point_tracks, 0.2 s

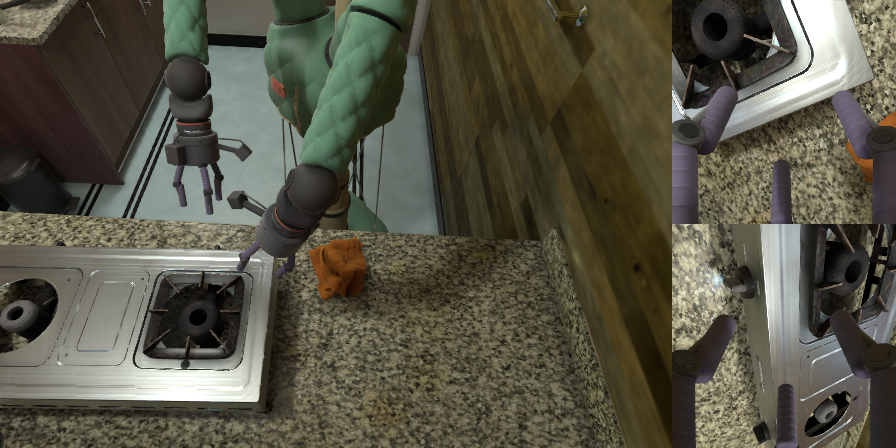R -277 -45 825, -3 90 43, 52 38 -76, 72. L -142 69 752, -45 50 74, -1 -83 56, 72. Camera 1817, 3 -56 -83
0: (195.8, 145.2, 0.773)
1: (197.6, 194.5, 0.860)
2: (209.0, 209.5, 0.790)
10: (282.5, 228.3, 0.664)
11: (262.7, 238.9, 0.778)
12: (258.3, 281.2, 0.727)

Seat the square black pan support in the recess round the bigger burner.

done
